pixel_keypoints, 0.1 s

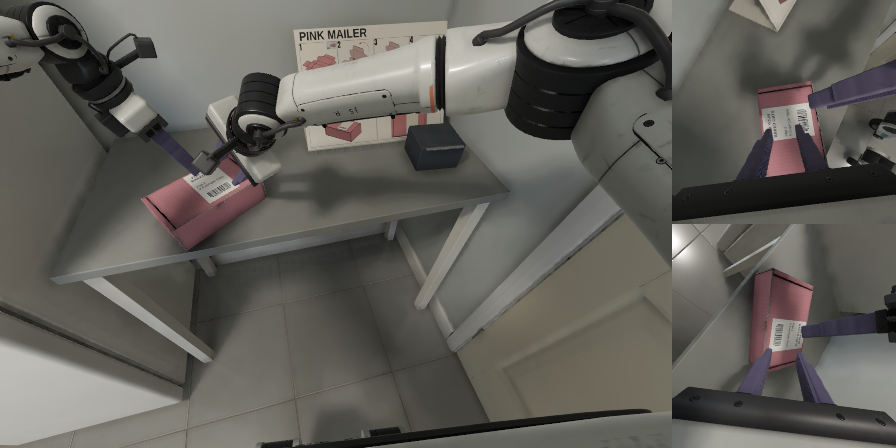R -215 -113 562, -49 12 86, -54 -82 -20, 45. L -307 -128 573, 21 43 88, 74 53 -43, 41. Base. Head -6 50. Camera 492, 0 -64 -77

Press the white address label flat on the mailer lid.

R424353477426424483397367484 L274342407340430413321403430 E500500
